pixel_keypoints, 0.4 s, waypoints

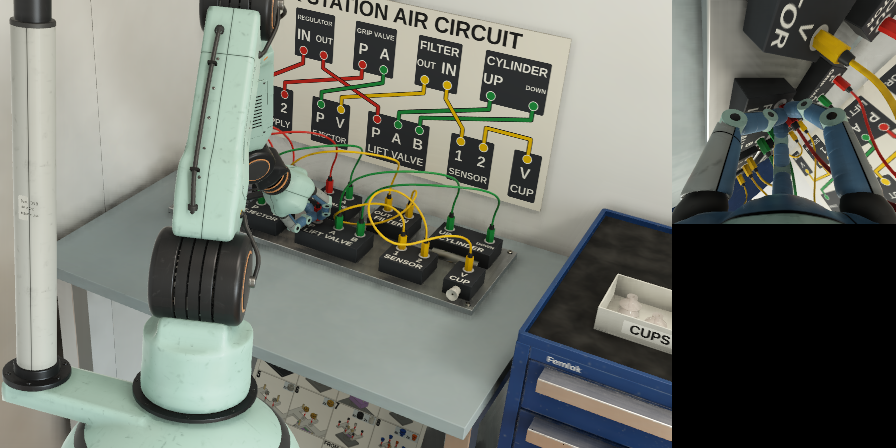R -40 -19 1807, 42 38 82, 45 -88 17, 1, tips 0 -4 140, 10 3 144, -11 2 144. Base. Camera 934, 6 -87 -49

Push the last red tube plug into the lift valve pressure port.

R448453503473503502481482503t500509494i474488481m525490482 B500500500
